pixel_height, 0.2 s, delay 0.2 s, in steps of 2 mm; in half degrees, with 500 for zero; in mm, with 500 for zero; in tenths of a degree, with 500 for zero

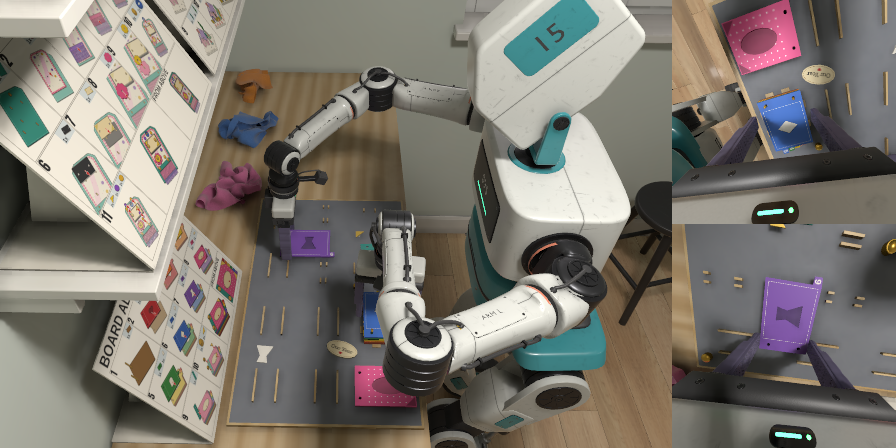R -111 1035 970, 0 100 1, -1 1 -100, 88. L 110 993 722, 0 100 0, -99 -1 16, 98. Base. Camera 1863, 0 71 70, 100 -1 0

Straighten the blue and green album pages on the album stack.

R287239414500500500489 L384315434500483500500 B500500500
